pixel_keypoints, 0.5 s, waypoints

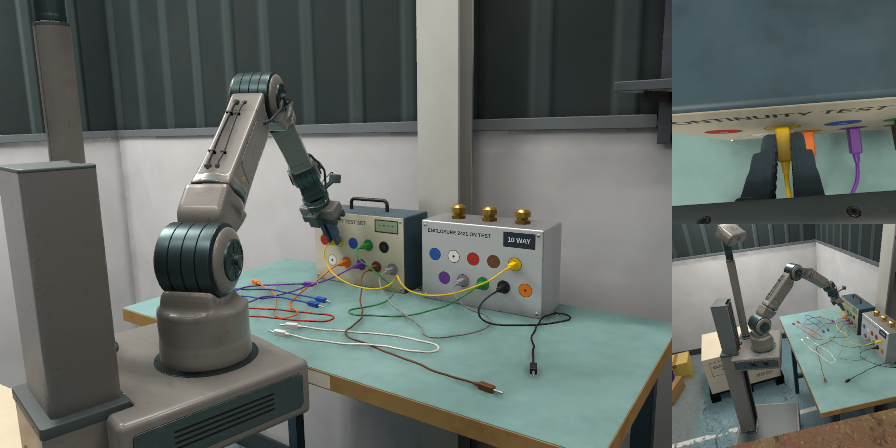R -5 42 1578, 33 77 54, 79 9 -61, 11. Base. Camera 450, -4 -98 -18

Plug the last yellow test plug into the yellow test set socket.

R482469500491520503504522497 B500500500
